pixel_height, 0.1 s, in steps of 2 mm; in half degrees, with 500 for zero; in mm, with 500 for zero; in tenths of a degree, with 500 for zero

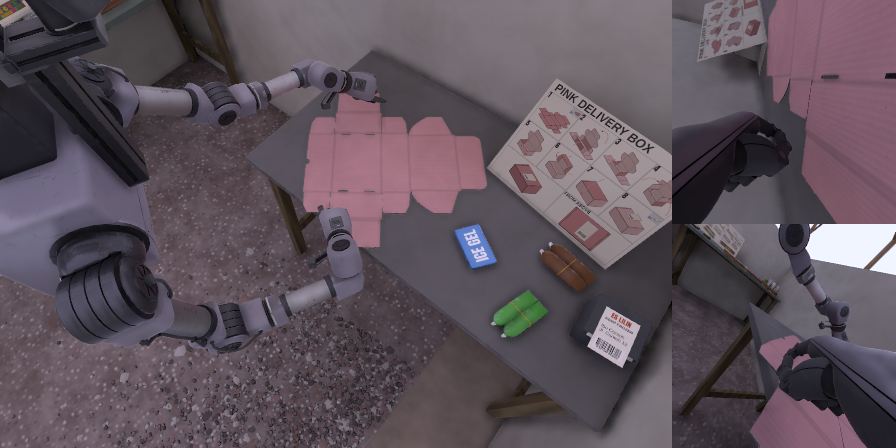R -78 985 510, -2 94 33, -26 -33 91, 0, tips 33 78 94, 26 110 122, 5 40 64, -11 37 59, -27 36 54. L 45 948 991, 18 71 68, -95 -6 32, 0, tips 33 -78 94, 26 -106 124, 5 -40 64, -11 -37 59, -27 -36 54. Base. Camera 1810, -6 88 47, 100 6 0

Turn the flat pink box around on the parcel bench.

R332230400500501500500t500500500i500500500m500501500r500500500l500500500 L367100419486490493500t500500500i500496497m500500500r500500500l500500500 B500500500
